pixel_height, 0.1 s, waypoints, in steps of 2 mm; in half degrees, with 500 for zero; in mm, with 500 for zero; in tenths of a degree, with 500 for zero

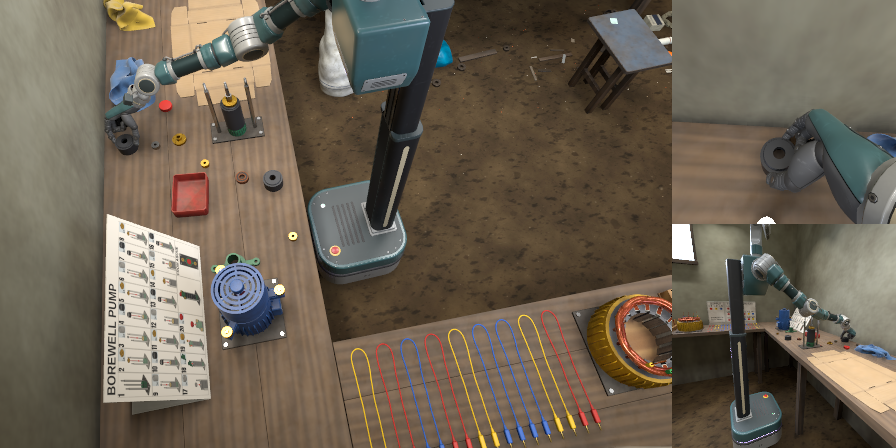R -634 1200 856, -5 86 -50, -100 0 10, 37, tips 15 7 124, 14 76 125, 6 43 66, -9 40 59, -21 40 54. Base. Camera 2036, 2 90 43, 100 -3 0

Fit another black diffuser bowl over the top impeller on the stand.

R125129438500500500485t501522497i503479495m500500497r500500498l500501498 B500500500
